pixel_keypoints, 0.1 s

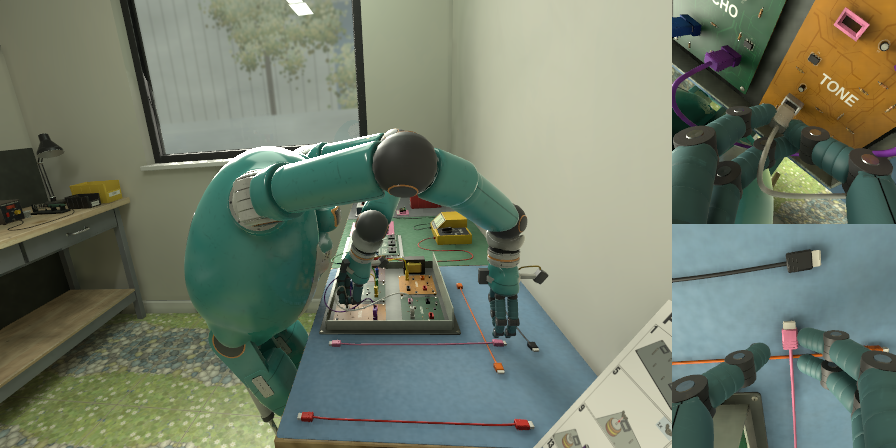R 348 217 780, 8 95 30, -12 30 -95, 20, tips 0 -19 146, 12 18 147, -12 18 147. L 25 190 939, -23 79 57, 33 61 -72, 0, tips 0 8 143, 12 -14 147, -12 6 142. Base. Camera 501, -8 -96 -28

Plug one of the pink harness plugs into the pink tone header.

R664573500t500500500i500500500m500500500 L521561502510616502507607502t500472482i500529485m500516490 B500500500
